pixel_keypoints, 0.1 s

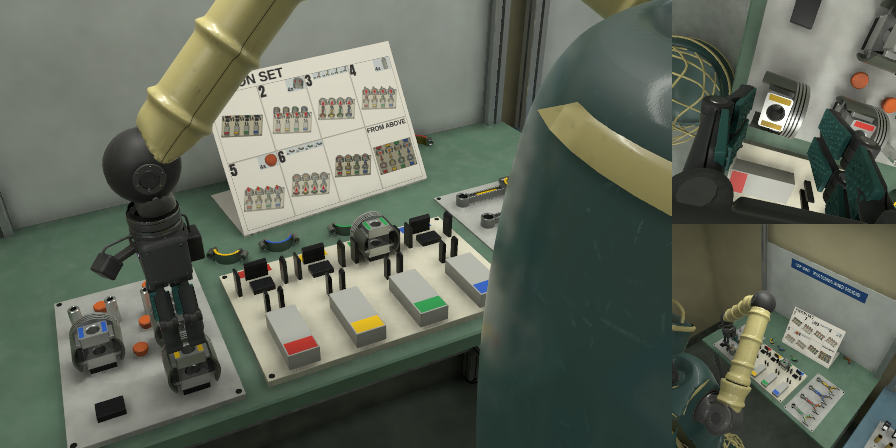R -210 128 889, 5 85 53, -41 -46 78, 62. Base. Camera 675, -5 -85 -52

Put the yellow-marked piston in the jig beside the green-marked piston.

R326533502350672502336619502 B500500500
